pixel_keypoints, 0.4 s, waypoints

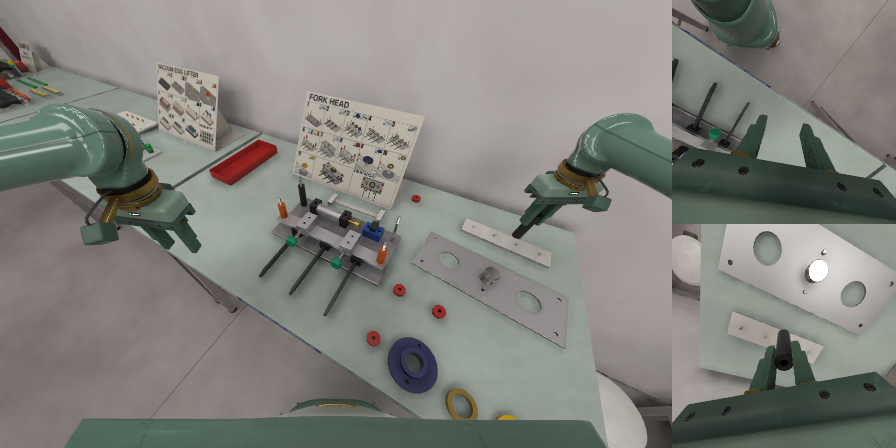R 484 -11 552, 0 65 76, -100 0 0, 21. L -300 38 431, -1 66 75, -99 -12 10, 46. Base. Head 0 49. Camera 554, 0 -66 -75

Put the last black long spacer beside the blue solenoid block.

R666403472642468476634468476 L305458500 B500500500
